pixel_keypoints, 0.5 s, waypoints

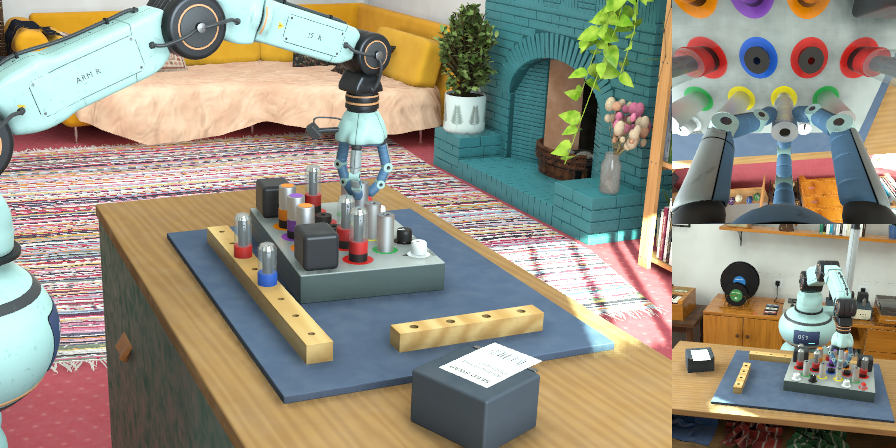R 44 -62 1874, -2 95 33, 23 -31 92, 21, tips 0 -17 145, 16 10 146, -17 10 146. Base. Camera 646, 1 -95 -31

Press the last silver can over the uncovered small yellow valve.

R524362502520461503524453501t500526484i464480470m534479472
